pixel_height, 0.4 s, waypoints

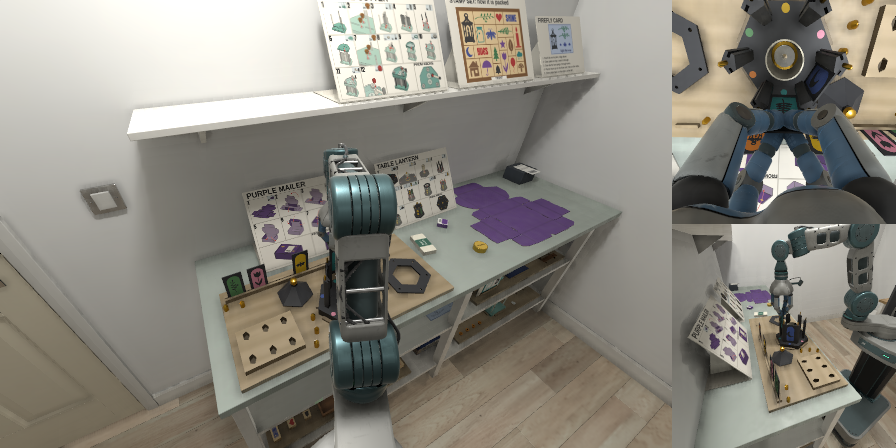R 6 543 640, 0 100 -1, -96 0 28, 5, tips 0 -12 156, 11 0 157, 0 12 157, -12 0 157. Base. Camera 752, 0 58 81, 100 0 0

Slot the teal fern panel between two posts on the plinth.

R337258159501499500495t500508496i484499491m501487493r514499493 B500500500
